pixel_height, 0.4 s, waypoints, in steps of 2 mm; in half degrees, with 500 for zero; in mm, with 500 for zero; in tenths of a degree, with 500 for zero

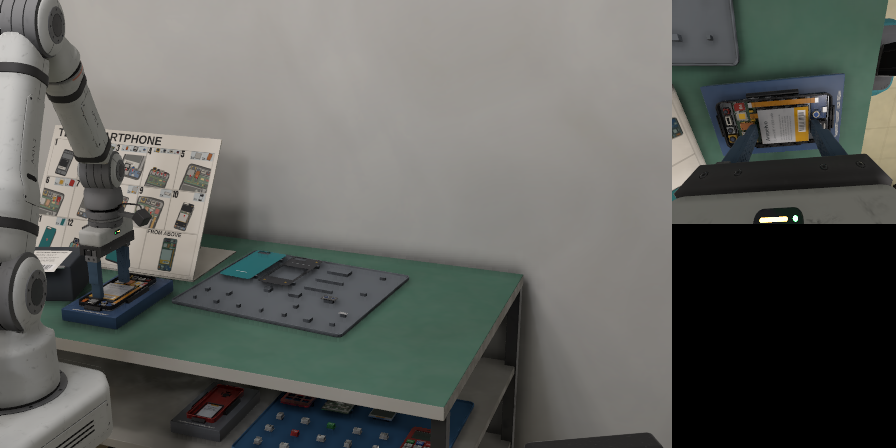R -433 688 1735, 0 100 0, -37 0 -93, 75. Base. Camera 1539, 0 31 95, 100 1 0

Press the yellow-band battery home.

R111285423500501500480 B499500500
